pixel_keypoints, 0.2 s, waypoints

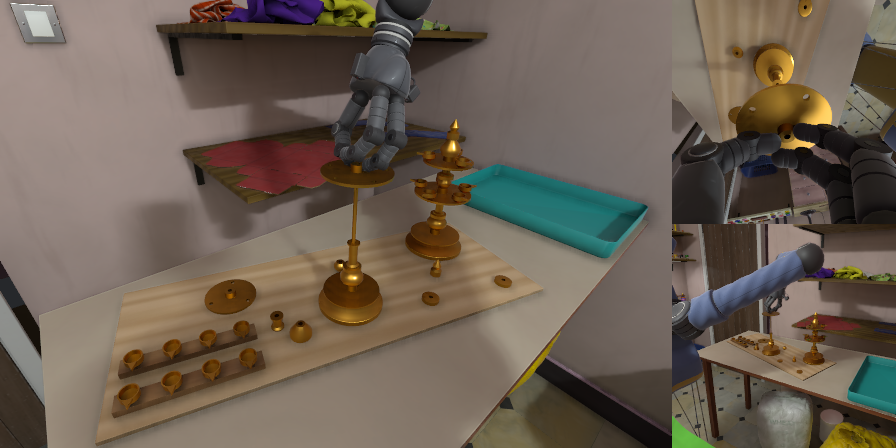R 27 -96 534, -30 94 15, 51 29 -81, 1, tips 0 -15 160, 15 20 163, -15 -4 156. Camera 478, 2 -87 -49

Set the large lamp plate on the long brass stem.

R539319520512427515517430522t500520486i500474484m500494496
